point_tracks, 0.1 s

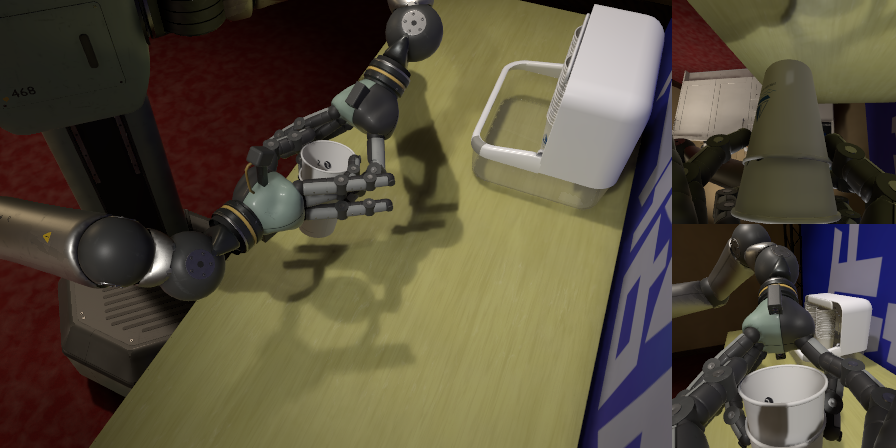R -10 -94 757, 65 -60 47, 76 49 -42, 60, tips 0 -41 145, 23 102 129, 0 37 146, -23 102 129. L -14 -58 803, -51 86 6, 76 48 -43, 59, tips 0 42 145, 23 -97 134, 0 -34 146, -23 -94 136. Camera 781, -1 -64 -77
0: (261.5, 204.8, 0.701)
1: (304.1, 136.9, 0.774)
2: (351.2, 164.3, 0.740)
3: (0.000, -0.041, 0.145)
4: (0.023, 0.102, 0.129)
5: (0.000, 0.037, 0.146)
6: (-0.023, 0.102, 0.129)
10: (369.9, 104.3, 0.796)
11: (346.9, 193.6, 0.785)
12: (303.6, 167.6, 0.820)
13: (0.000, 0.042, 0.145)
14: (0.023, -0.097, 0.134)
15: (0.000, -0.034, 0.146)
16: (-0.023, -0.094, 0.136)

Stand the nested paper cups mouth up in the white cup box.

0: (262.0, 195.4, 0.690)
1: (306.8, 136.2, 0.772)
2: (351.1, 161.8, 0.740)
3: (0.000, -0.037, 0.145)
5: (0.000, 0.035, 0.146)
10: (370.1, 104.3, 0.796)
11: (342.6, 191.0, 0.789)
12: (307.7, 170.1, 0.816)
13: (0.000, 0.040, 0.144)
14: (0.023, -0.098, 0.133)
15: (0.000, -0.031, 0.146)
